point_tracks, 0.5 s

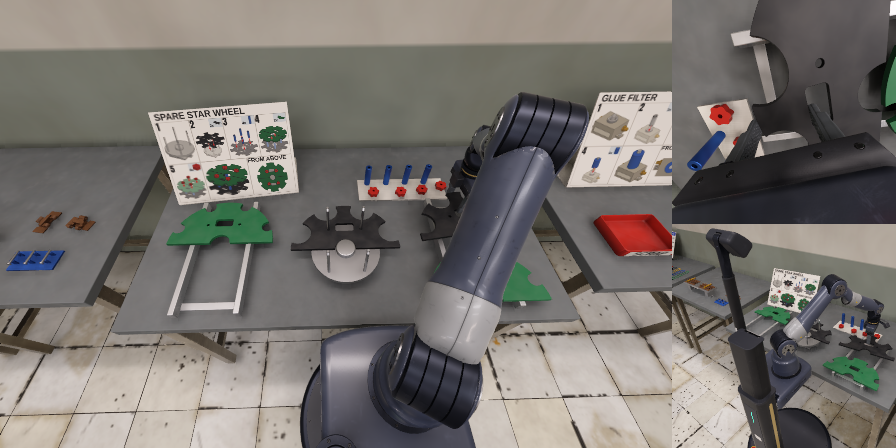R 382 -78 856, 0 57 82, 16 81 -57, 69. Base. Head -3 54. Camera 735, 0 -58 -81
0: (470.5, 171.0, 0.758)
1: (449.3, 188.4, 0.881)
2: (460.9, 209.5, 0.830)
base: (0.000, 0.000, 0.000)
head: (-0.052, 0.951)

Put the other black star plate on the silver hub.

0: (457.5, 168.0, 0.688)
1: (430.9, 191.3, 0.803)
2: (453.9, 206.4, 0.769)
